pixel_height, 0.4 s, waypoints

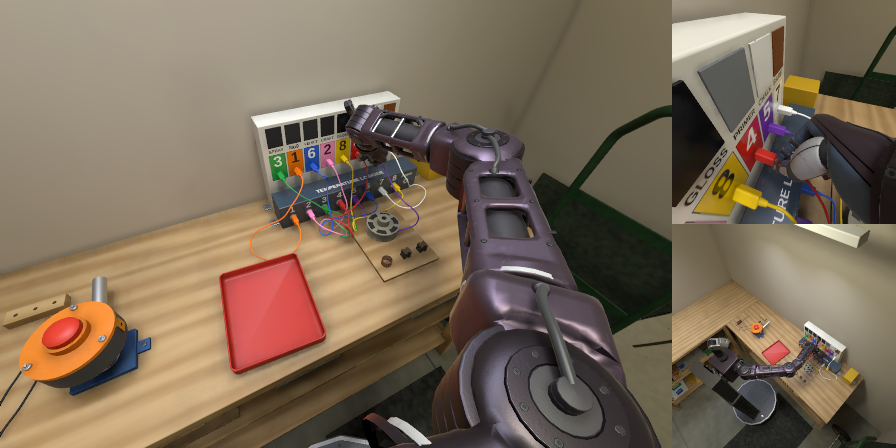R 79 420 673, -38 81 44, 89 20 40, 0, tips 11 35 104, 13 48 107, 5 38 53, -8 35 48, -18 34 44. Base. Head -37 46. Camera 552, 1 71 70, 100 -1 0

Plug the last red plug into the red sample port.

R362157132501499501500t504517492i505476489m500500500r500500500l500500500 B500500500
